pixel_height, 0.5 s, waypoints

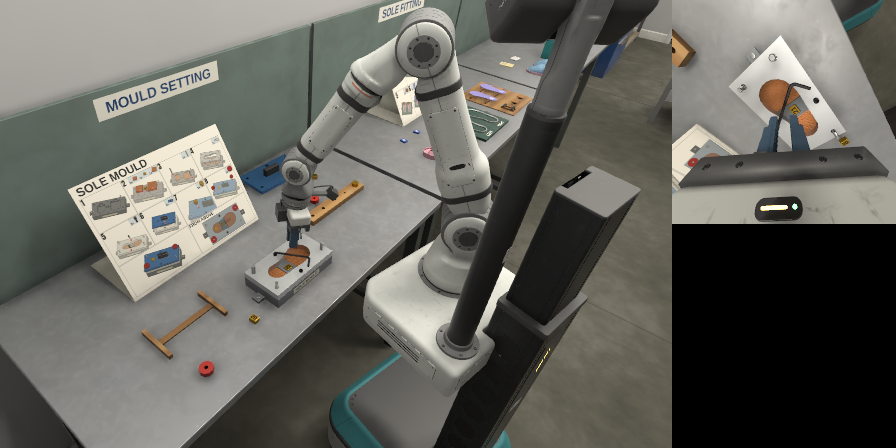R -63 778 858, -7 100 1, 31 3 -95, 16. Base. Camera 885, 4 64 77, 100 -6 0

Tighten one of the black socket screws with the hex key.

R293244088497543500500 B500500500
